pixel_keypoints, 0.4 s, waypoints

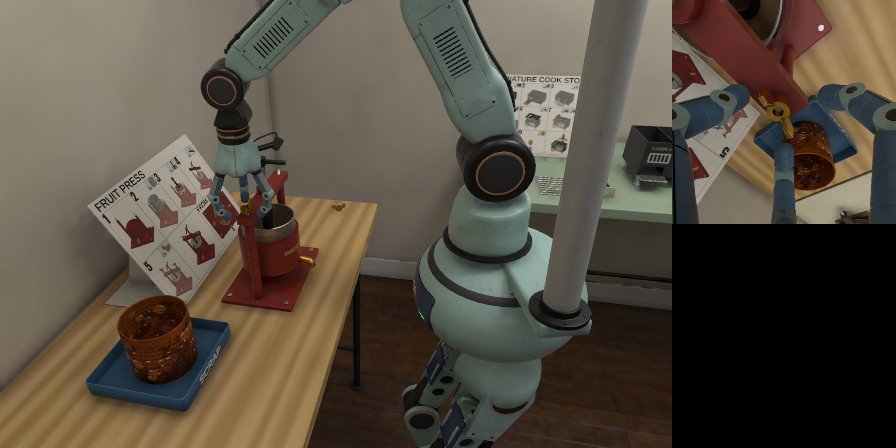R -186 -35 946, 1 82 57, 13 57 -81, 60, tips 0 -38 147, 33 19 147, -32 19 146. Base. Camera 1506, -2 -86 -51

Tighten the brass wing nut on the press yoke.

R406399476414456489413495488t500500500i500499500m499501500 B500500500
